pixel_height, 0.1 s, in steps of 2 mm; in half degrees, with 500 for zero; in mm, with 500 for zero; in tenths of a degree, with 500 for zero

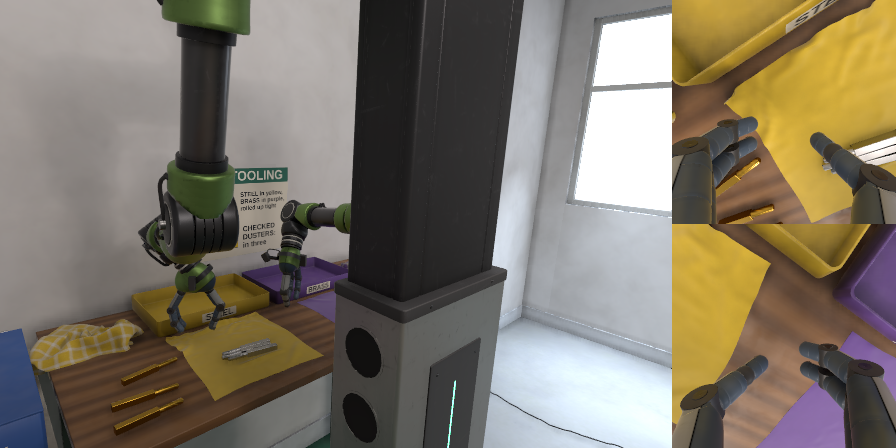R -115 444 1067, 0 100 6, 18 -6 98, 32, tips 0 -25 145, 12 24 147, -12 24 146. L -319 447 891, 0 100 0, 99 0 13, 54, tips 0 36 145, 12 -35 147, -12 -35 147. Base. Camera 1344, 1 21 98, 100 -4 0

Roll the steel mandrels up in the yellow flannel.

R295297451502479499499t500501500i500499500m500499500 L205324449500519500501t500500500i500500500m500500500 B500500500
